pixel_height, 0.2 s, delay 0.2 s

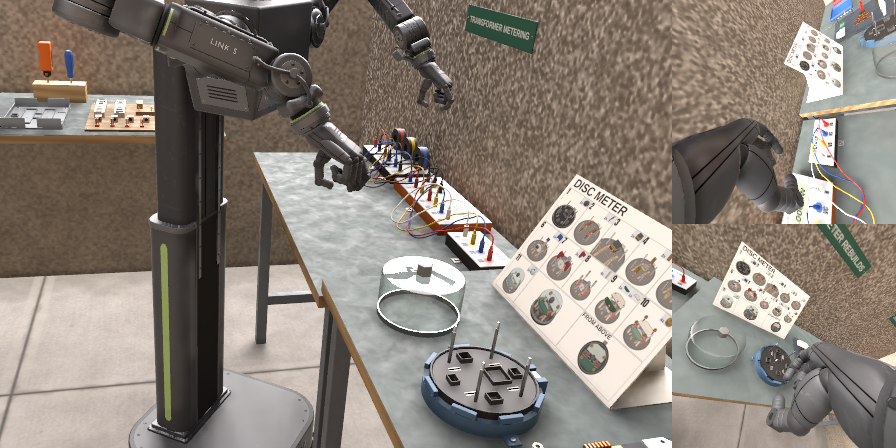R 38 379 991, 0 100 0, 98 0 -19, 12, tips 14 22 91, 14 57 92, 5 37 62, -8 34 55, -18 33 50. L 284 381 1635, 0 100 0, -85 0 52, 18, tips 14 -18 91, 14 -61 91, 6 -36 62, -8 -34 55, -18 -33 50. Base. Camera 731, 3 40 91, 100 -8 0

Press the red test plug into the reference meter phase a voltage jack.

R339191352500500500499t500499500i501500500m500500500r500500500l500500500 L433110347501501499495t500496499i500504500m500499500r500500499l500500500
